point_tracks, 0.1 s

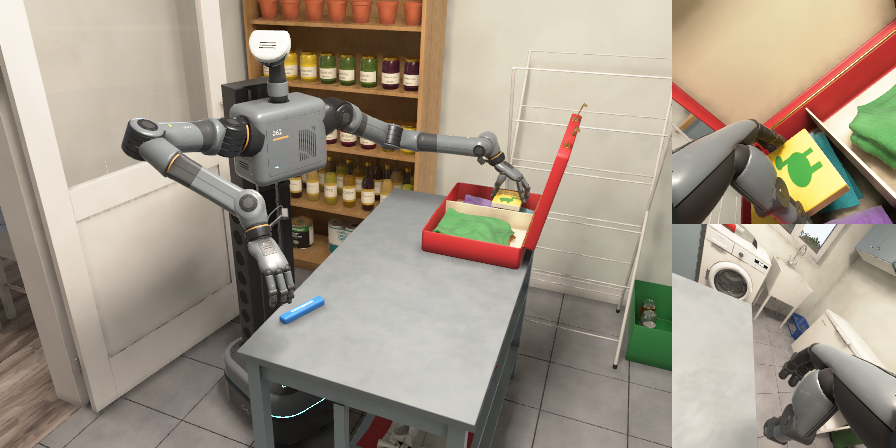R -140 165 1400, 1 90 44, 49 38 -78, 57, tips 17 10 124, 27 83 125, 6 83 125, -16 83 121. L 643 -101 2139, 2 90 43, -91 -16 39, 96, tips 17 10 123, 29 -104 124, 6 -103 125, -18 -104 121. Base. Camera 1748, -2 -90 -44
0: (274.7, 247.2, 1.348)
1: (271.3, 283.3, 1.430)
2: (284.3, 298.1, 1.370)
3: (0.017, 0.010, 0.124)
4: (0.027, 0.083, 0.125)
5: (0.006, 0.083, 0.125)
6: (-0.016, 0.083, 0.121)
10: (511.2, 165.4, 2.087)
11: (491.9, 193.7, 2.162)
12: (523.8, 198.2, 2.116)
13: (0.017, 0.010, 0.123)
14: (0.029, -0.104, 0.124)
15: (0.006, -0.103, 0.125)
16: (-0.018, -0.104, 0.121)
base: (0.000, 0.000, 0.000)

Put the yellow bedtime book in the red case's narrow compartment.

0: (274.6, 247.3, 1.347)
1: (271.2, 283.4, 1.430)
2: (284.2, 298.2, 1.370)
4: (0.027, 0.084, 0.125)
6: (-0.016, 0.084, 0.121)
10: (511.7, 169.1, 2.091)
11: (494.3, 197.5, 2.162)
12: (522.2, 201.5, 2.122)
13: (0.019, -0.015, 0.127)
14: (0.030, -0.096, 0.126)
15: (0.006, -0.096, 0.125)
16: (-0.020, -0.101, 0.123)
